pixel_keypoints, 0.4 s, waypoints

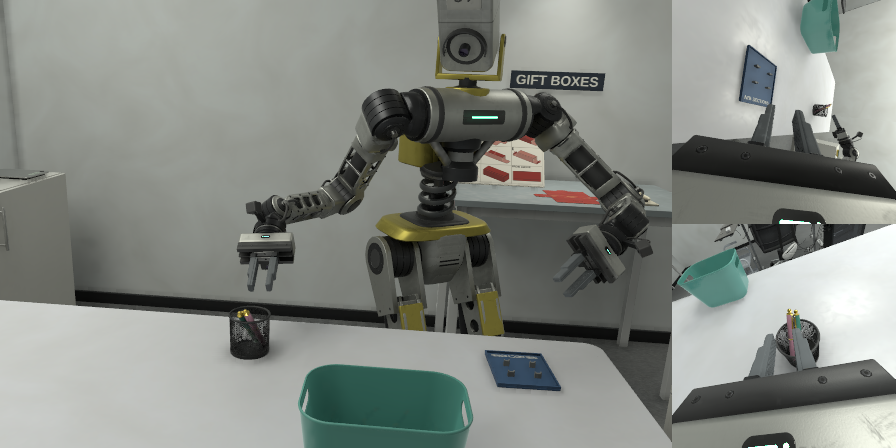R -147 116 1150, -5 68 -73, -100 2 8, 24. L 446 117 1148, -75 58 -33, -58 -81 -10, 26. Base. Camera 528, 3 -97 -25

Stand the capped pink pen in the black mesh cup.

R436489533439548536417549535 B500500500
